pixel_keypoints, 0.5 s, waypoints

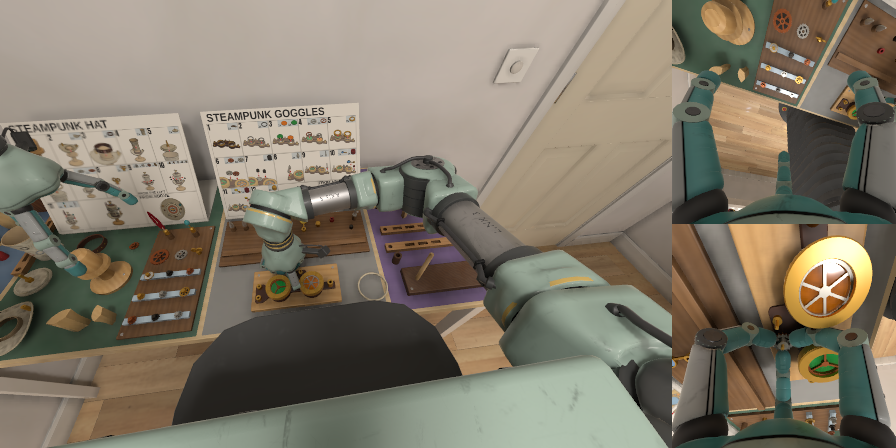R -115 125 615, 0 62 79, -56 65 -51, 18, tips 0 -18 132, 14 7 133, -16 8 133. L -426 8 407, 0 61 79, 53 -67 52, 142, tips 0 82 147, 71 -41 147, -71 -41 147. Base. Head -8 52. Camera 1387, 0 -61 -79

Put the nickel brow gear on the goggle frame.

R444523456458555467446575459t500497500i503501500m497501500 L170418527284464505198545540t500485500i485509500m515509500 B500500500
